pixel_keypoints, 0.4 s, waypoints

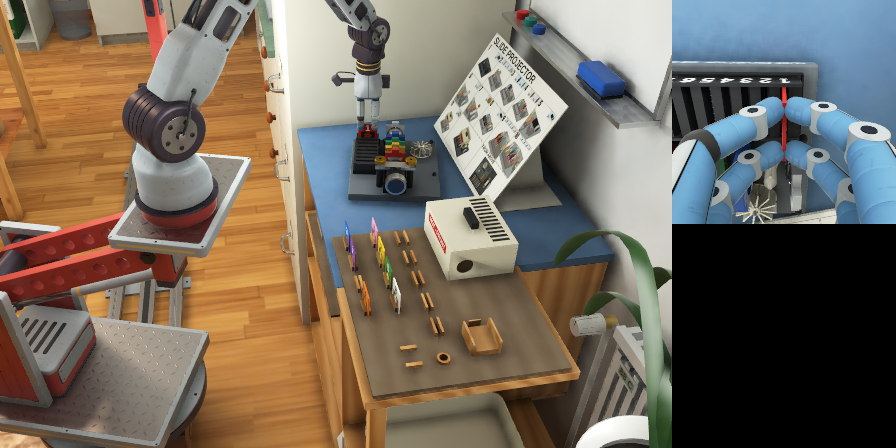R 82 -260 1710, 2 77 63, 3 -63 77, 0, tips 19 -7 147, 18 8 146, -18 7 146, -18 -8 146. Base. Camera 924, -1 -79 -61

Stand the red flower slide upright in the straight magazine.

R531292504531357504531351504t500506497i500492497m500491496r500507497 B500500500
